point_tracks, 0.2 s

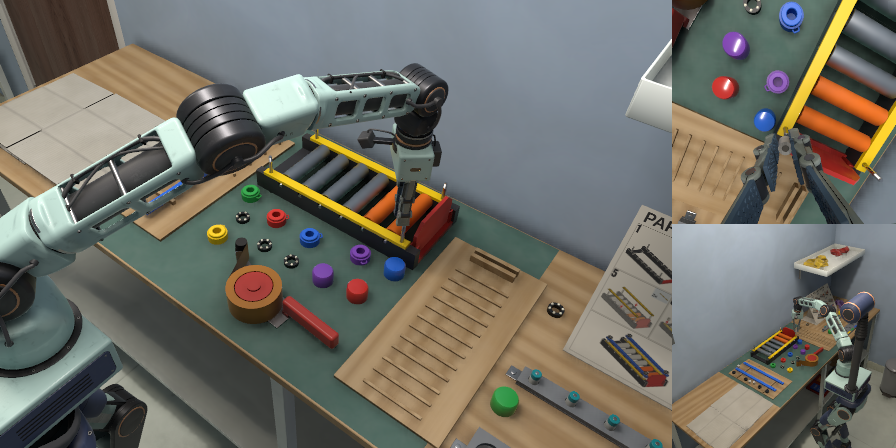R 130 -23 1137, -2 68 73, -6 -73 68, 16. Base. Camera 924, 2 -71 -70
0: (408.3, 164.6, 1.049)
1: (402.7, 217.8, 1.125)
2: (400.0, 204.5, 1.149)
base: (0.000, 0.000, 0.000)

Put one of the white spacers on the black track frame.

0: (408.6, 164.8, 1.052)
1: (402.4, 214.8, 1.133)
2: (401.0, 207.5, 1.147)
